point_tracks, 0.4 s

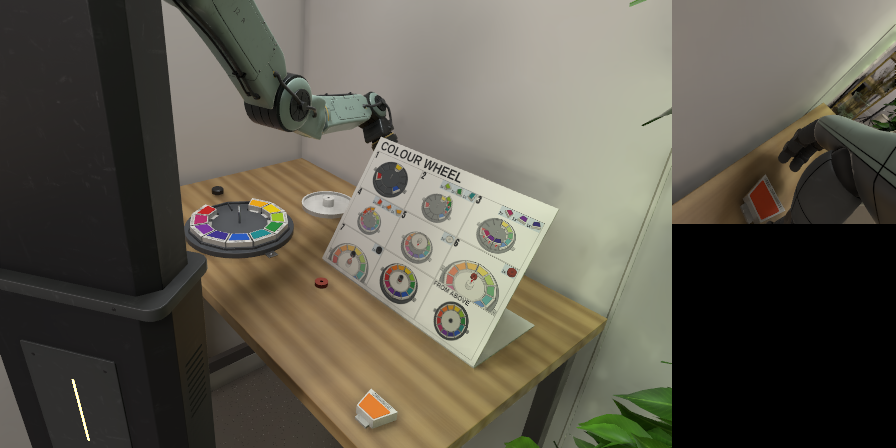R 179 -39 1269, -5 88 47, 85 29 -45, 78, tips 19 7 149, 31 105 150, 8 105 150, -14 48 80. Base. Camera 615, 5 -88 -47
0: (412.3, 162.5, 1.213)
1: (389.0, 202.2, 1.291)
2: (424.7, 212.8, 1.247)
3: (0.019, 0.007, 0.149)
4: (0.031, 0.105, 0.150)
5: (0.008, 0.105, 0.150)
6: (-0.014, 0.048, 0.080)
base: (0.000, 0.000, 0.000)

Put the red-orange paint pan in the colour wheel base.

0: (411.1, 170.6, 1.226)
1: (388.1, 209.4, 1.304)
2: (423.5, 220.2, 1.260)
6: (-0.014, 0.048, 0.079)
